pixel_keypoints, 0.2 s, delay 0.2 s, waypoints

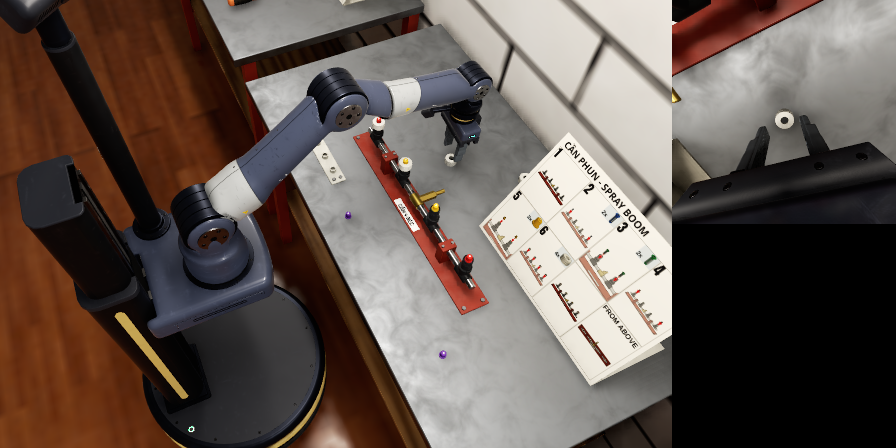R 294 -189 1403, 0 54 84, -32 -80 51, 46. Base. Camera 1130, 0 -54 -84

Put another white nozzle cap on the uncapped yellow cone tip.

R624342508620405507609377507 B500500500
